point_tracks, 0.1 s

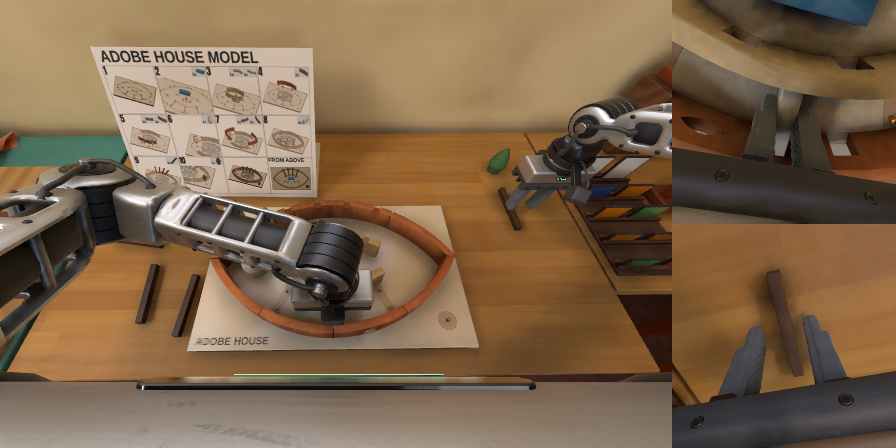R 404 -45 582, 0 53 85, -100 1 0, 34. L -4 147 466, 0 53 85, 100 -1 1, 13. Base. Head 0 58. Camera 514, 0 -53 -85
0: (559.7, 162.7, 0.480)
1: (532.8, 202.1, 0.582)
2: (508.2, 202.4, 0.582)
10: (331.5, 283.9, 0.365)
11: (342.0, 306.8, 0.467)
12: (323.0, 307.1, 0.466)
base: (0.000, 0.000, 0.000)
head: (0.001, 1.012)

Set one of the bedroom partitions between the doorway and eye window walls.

0: (559.8, 162.6, 0.480)
1: (532.8, 202.1, 0.582)
2: (508.3, 202.3, 0.582)
10: (331.5, 283.9, 0.365)
11: (346.3, 306.7, 0.467)
12: (318.8, 307.2, 0.466)
